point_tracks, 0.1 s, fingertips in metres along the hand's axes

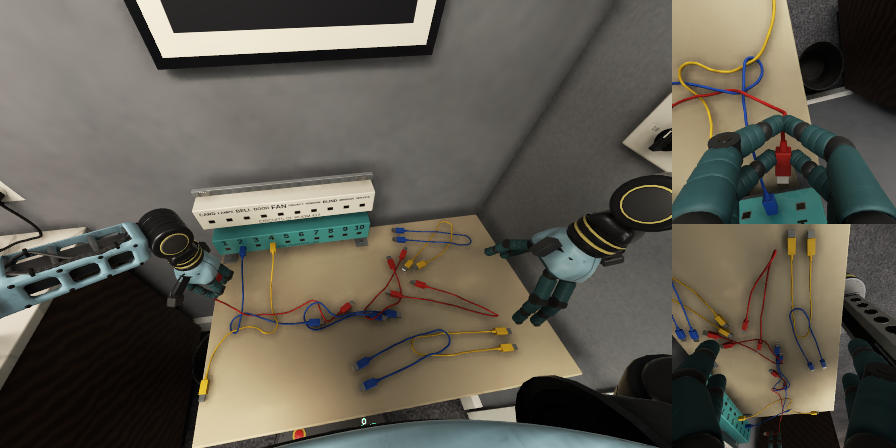R 327 107 465, -26 61 75, -2 77 -64, 112, tips 18 -66 131, 19 66 131, -19 66 131, -19 -66 131. L -294 152 610, 0 62 79, -99 -8 7, 0, tips 19 3 131, 19 -6 131, -19 -13 130, -19 12 130. Base. Camera 1449, 0 -63 -77
0: (575.1, 245.9, 0.375)
1: (497.8, 251.1, 0.507)
2: (528.6, 317.2, 0.423)
3 thumb: (0.018, -0.066, 0.131)
4 index: (0.019, 0.066, 0.131)
5 middle: (-0.019, 0.066, 0.131)
6 ring: (-0.019, -0.066, 0.131)
10: (191.4, 261.1, 0.516)
11: (209.8, 285.4, 0.611)
12: (217.7, 286.3, 0.610)
13 thumb: (0.019, 0.003, 0.131)
14 index: (0.019, -0.006, 0.131)
15 middle: (-0.019, -0.013, 0.130)
16 ring: (-0.019, 0.012, 0.130)
base: (0.000, 0.000, 0.000)

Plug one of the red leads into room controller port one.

0: (574.9, 245.8, 0.376)
1: (497.7, 251.1, 0.507)
2: (528.5, 317.1, 0.424)
5 middle: (-0.019, 0.066, 0.132)
10: (200.8, 251.8, 0.548)
11: (216.5, 276.1, 0.643)
12: (224.5, 275.2, 0.645)
13 thumb: (0.019, -0.024, 0.112)
14 index: (0.019, 0.033, 0.099)
15 middle: (-0.019, 0.024, 0.105)
16 ring: (-0.019, -0.025, 0.104)
